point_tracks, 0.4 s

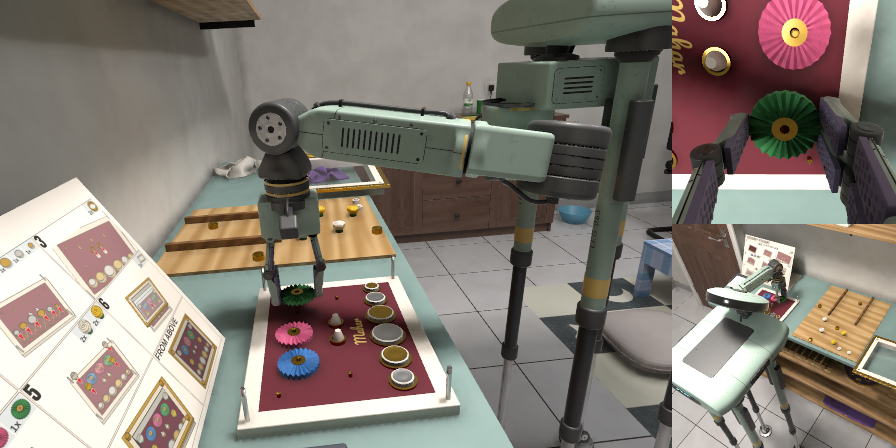R -60 97 668, 6 93 35, -99 8 -6, 52. Base. Camera 383, -5 -94 -35
0: (288.7, 212.4, 0.626)
1: (319.1, 283.6, 0.670)
2: (272.6, 287.8, 0.666)
base: (0.000, 0.000, 0.000)

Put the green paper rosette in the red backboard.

0: (288.3, 214.6, 0.628)
1: (316.8, 285.6, 0.672)
2: (274.0, 289.4, 0.668)
